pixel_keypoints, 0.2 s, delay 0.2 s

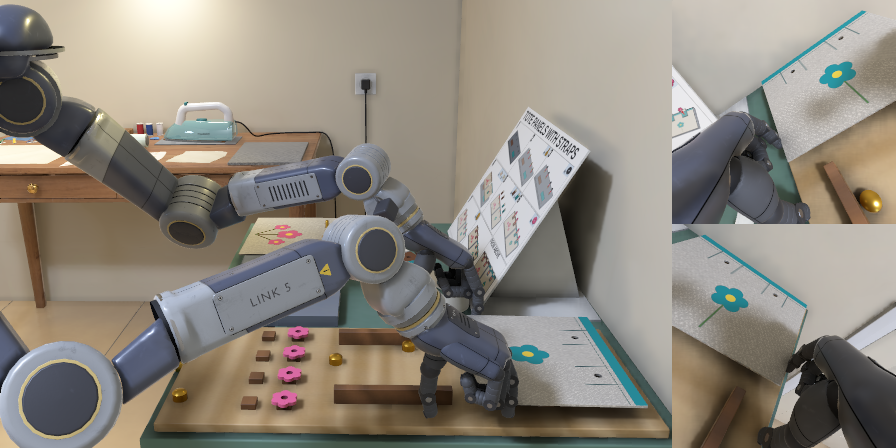R 149 204 788, 5 91 40, 100 -2 -6, 47, tips 15 4 124, 14 89 126, 6 44 74, -10 40 66, -21 39 59. L 159 129 1016, 3 98 21, -100 2 5, 47, tips 15 -4 125, 14 -89 125, 7 -44 74, -9 -41 66, -21 -39 59. Base. Camera 473, -1 -95 -30

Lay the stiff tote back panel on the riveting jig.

R589630503555768502620768502t500500500i501499500r500500500l500500500 L573509503553631503596630503t500500500i502500500m500500499r500500500l500500500 B500500500
